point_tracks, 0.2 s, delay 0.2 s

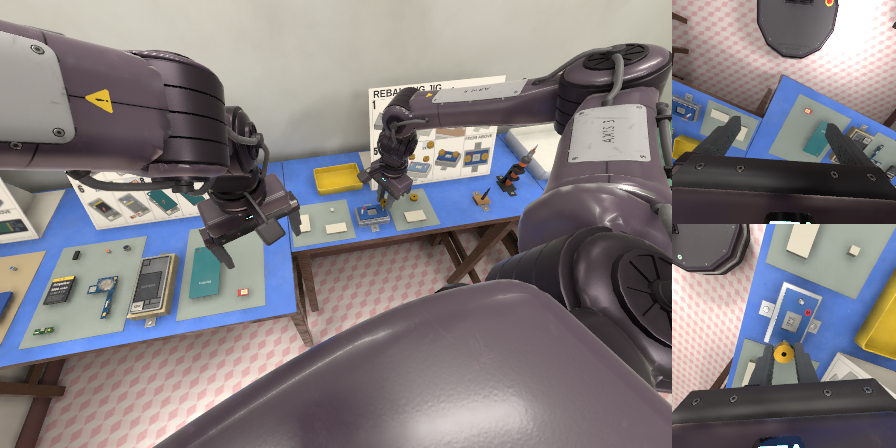R 140 -65 762, 0 57 82, -58 -67 46, 25. L -122 33 445, 0 57 82, -85 43 -30, 110. Camera 664, 0 -57 -82
0: (390.8, 170.0, 0.663)
1: (388.9, 205.4, 0.751)
2: (378.5, 195.6, 0.772)
10: (241.5, 196.3, 0.347)
11: (224.4, 261.0, 0.426)
12: (296.9, 226.1, 0.465)

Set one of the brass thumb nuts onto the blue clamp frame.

0: (390.6, 171.5, 0.667)
1: (387.5, 205.4, 0.758)
2: (379.6, 197.9, 0.774)
10: (241.4, 196.5, 0.346)
11: (224.4, 261.1, 0.426)
12: (296.8, 226.1, 0.464)
